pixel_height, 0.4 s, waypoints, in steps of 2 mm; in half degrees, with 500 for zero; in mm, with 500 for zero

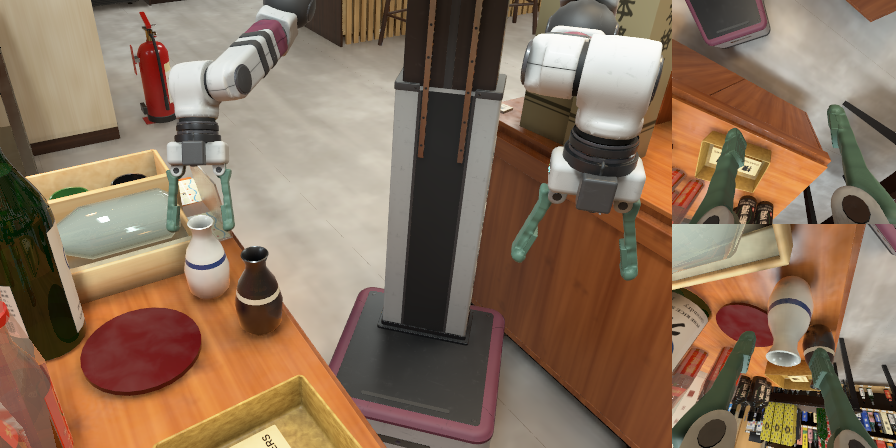R -209 524 795, 2 87 -50, 100 -1 3, 68. L 263 411 554, 0 100 0, 96 0 -29, 100. Camera 1307, 0 55 83, 100 0 0

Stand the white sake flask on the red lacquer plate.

R201226389500500501448 L573255448
